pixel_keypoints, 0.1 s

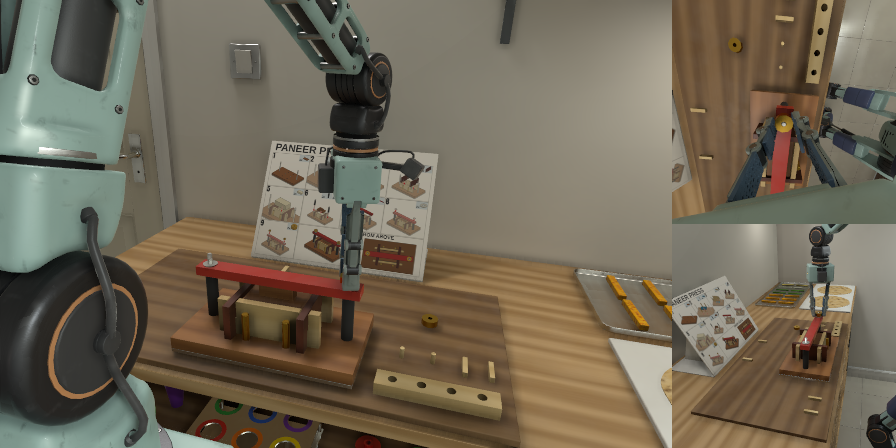R 21 72 671, -3 94 35, 9 35 -93, 29. Base. Camera 466, 3 -94 -35

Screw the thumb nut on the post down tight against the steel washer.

R517456499518559495508576505 B500500500
